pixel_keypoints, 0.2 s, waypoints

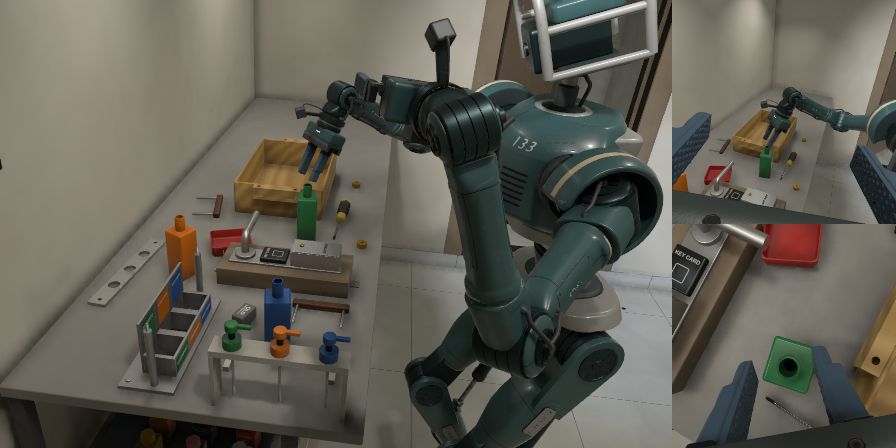R -69 -128 1424, -41 89 22, -54 -43 72, 44. L 91 -182 759, -18 -41 89, 97 9 24, 110. Base. Camera 748, 6 -88 -47

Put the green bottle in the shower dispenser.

R490370507477442507465428507 L597327500
